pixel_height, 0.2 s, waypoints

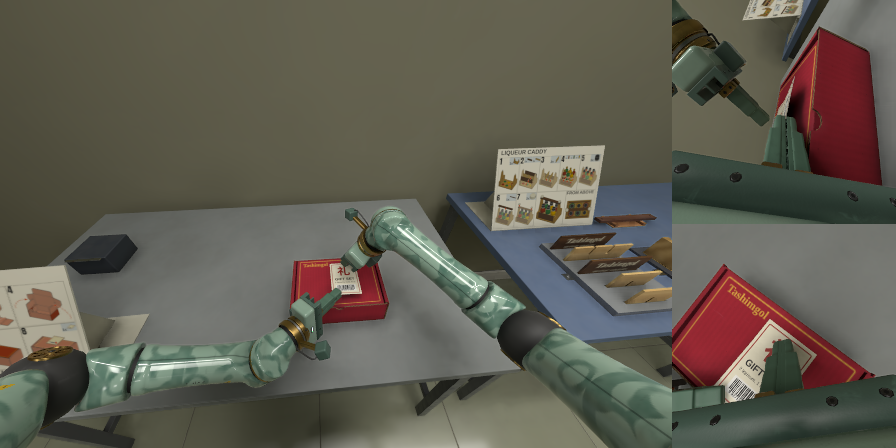R 28 485 409, -41 86 30, 59 0 81, 0. L 0 502 316, 65 12 75, 1 99 -17, 0. Base. Camera 602, 0 65 76, 100 0 0

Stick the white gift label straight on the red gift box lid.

R345264103500499500500 L335293101500500500501 B500500500
